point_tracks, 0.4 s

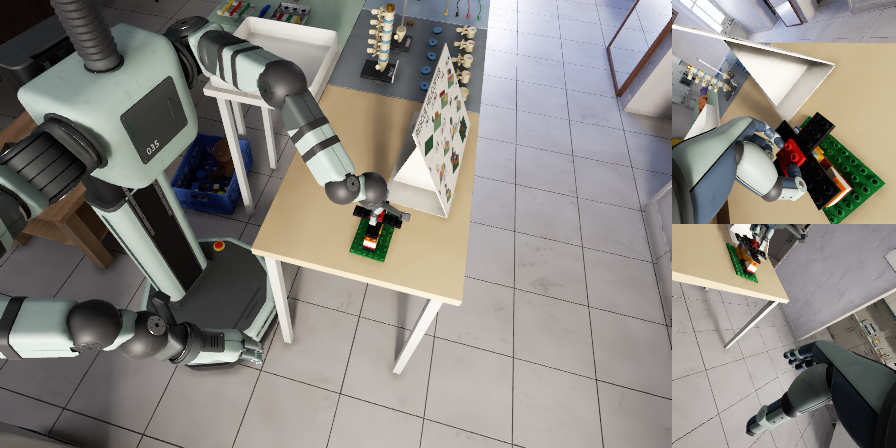R -196 242 747, -3 58 82, 99 -12 12, 81, tips 13 -10 103, 18 89 104, 3 90 105, -11 90 102. L 103 -22 1010, -6 65 76, -32 71 -63, 17, tips 14 -18 91, 14 -58 92, 5 -38 52, -8 -36 46. Base. Camera 908, 3 -57 -82
0: (217.0, 329.2, 0.649)
1: (203.0, 356.5, 0.741)
2: (257.5, 347.9, 0.754)
3: (0.013, -0.010, 0.103)
4: (0.018, 0.089, 0.104)
5: (0.003, 0.090, 0.105)
6: (-0.011, 0.090, 0.102)
10: (382.8, 179.6, 0.919)
11: (373.8, 219.3, 0.998)
12: (377.6, 209.2, 1.021)
13: (0.014, -0.018, 0.091)
14: (0.014, -0.058, 0.092)
15: (0.005, -0.038, 0.052)
16: (-0.008, -0.036, 0.046)
base: (0.000, 0.000, 0.000)

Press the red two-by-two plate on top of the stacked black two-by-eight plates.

0: (216.9, 329.4, 0.649)
1: (202.9, 356.6, 0.741)
2: (257.5, 348.0, 0.754)
10: (384.7, 177.1, 0.929)
11: (375.7, 215.0, 1.011)
12: (377.7, 209.3, 1.025)
13: (0.015, -0.024, 0.088)
14: (0.016, -0.051, 0.089)
